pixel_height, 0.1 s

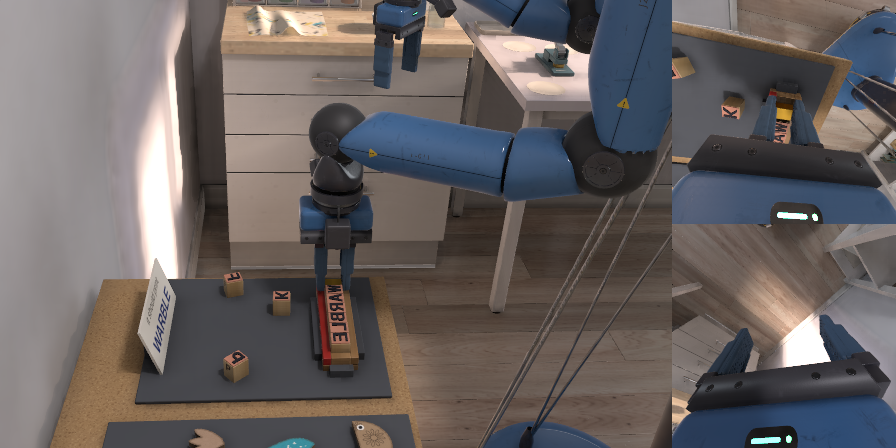R 126 450 1260, 0 100 0, -52 0 -85, 94. L 22 611 857, 1 100 0, 100 -1 8, 24. Base. Camera 651, 2 52 85, 100 -4 0

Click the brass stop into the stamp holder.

R396071200 L332279037500500500498 B500500500
